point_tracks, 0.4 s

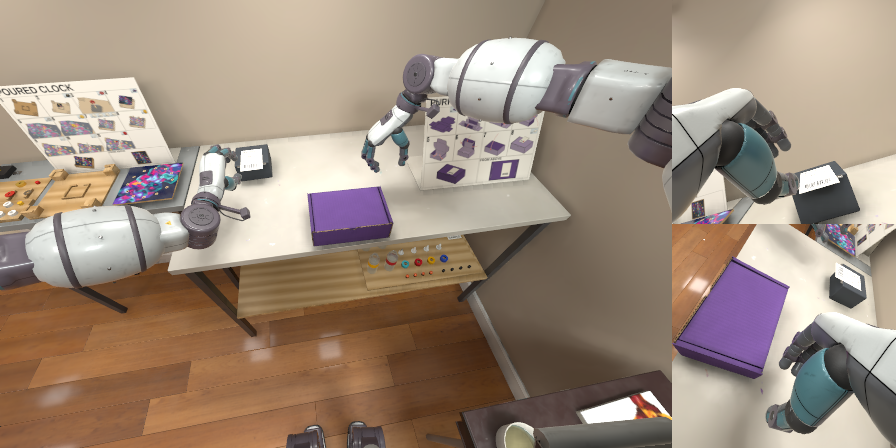R 162 -188 784, 27 60 75, -96 14 24, 56, tips 22 19 153, 30 96 155, 6 96 154. L -310 -170 767, 5 -29 96, 22 94 27, 34, tips 21 -31 153, 30 -85 154, 6 -85 154. Base. Head -4 53. Camera 1511, 0 -61 -80
0: (382.2, 127.9, 0.694)
1: (399.9, 159.7, 0.775)
2: (375.0, 164.5, 0.793)
3: (0.022, 0.019, 0.153)
4: (0.030, 0.096, 0.155)
5: (0.006, 0.096, 0.154)
10: (212.2, 170.3, 0.652)
11: (235.5, 175.5, 0.774)
12: (229.6, 157.8, 0.760)
13: (0.021, -0.031, 0.153)
14: (0.030, -0.085, 0.154)
15: (0.006, -0.085, 0.154)
base: (0.000, 0.000, 0.000)
head: (-0.071, 0.921)

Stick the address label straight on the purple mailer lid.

0: (382.3, 128.0, 0.694)
1: (400.0, 159.8, 0.775)
2: (375.0, 164.6, 0.793)
3: (0.022, 0.020, 0.153)
4: (0.030, 0.095, 0.154)
10: (221.3, 173.3, 0.684)
11: (242.2, 177.4, 0.806)
12: (236.6, 160.4, 0.791)
14: (0.030, -0.084, 0.154)
